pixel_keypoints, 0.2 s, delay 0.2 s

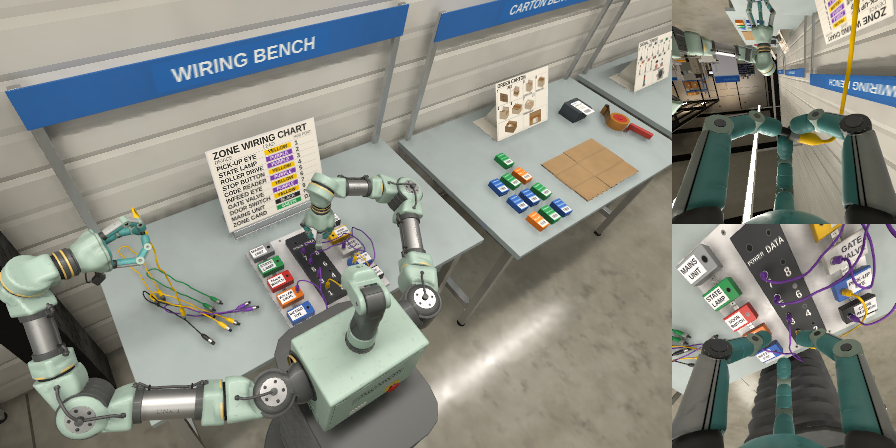R -59 48 1377, -9 63 77, 89 40 -23, 33, tips 0 -25 146, 21 12 146, -21 12 146. L -420 17 939, 70 -38 61, -71 -21 68, 13, tips 0 16 132, 10 -6 131, -13 -6 131. Base. Camera 1332, 9 -63 -77

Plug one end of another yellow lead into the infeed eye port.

R483485500474515500488525500t500500500i500500500m500500500 L254544500309508496313511505t499490492i497504497m511511489 B500500500
